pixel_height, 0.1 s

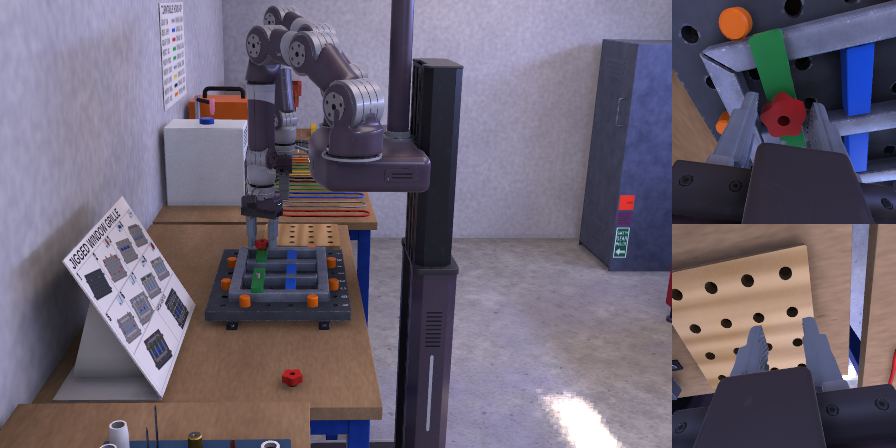R -146 565 2158, 0 100 0, -4 0 100, 35. L -179 602 1804, 0 100 -1, 93 0 -36, 47. Base. Camera 692, 0 29 96, 100 -2 0

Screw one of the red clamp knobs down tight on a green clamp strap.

R283193127500500500500 L261242089501444500500 B500500500
